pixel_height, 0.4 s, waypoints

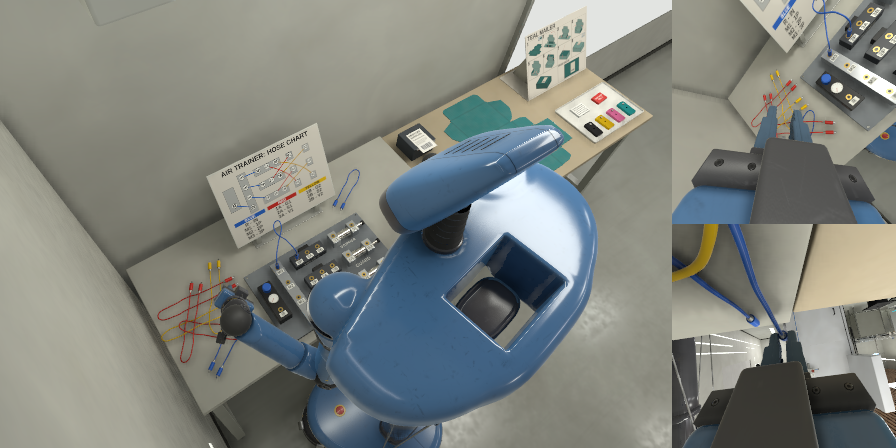R 526 1535 1025, 53 62 -58, 74 -1 67, 12. L -248 1285 568, -21 74 64, 81 50 -30, 22. Base. Camera 1586, 3 85 53, 100 -4 0

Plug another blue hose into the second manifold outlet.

R461196110531473474488 L232292300
